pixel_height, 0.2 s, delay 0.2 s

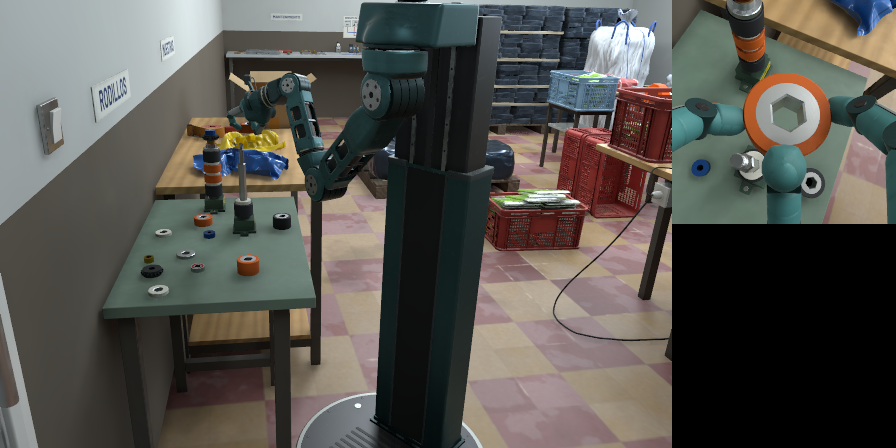R -241 339 1624, -31 71 63, 95 28 15, 50, tips 0 -36 144, 36 20 155, 19 -11 99. Base. Camera 636, 1 36 93, 100 -2 0

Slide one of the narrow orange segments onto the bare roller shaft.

R242137286501499499485t500503500i494497499m500501501 B500500500
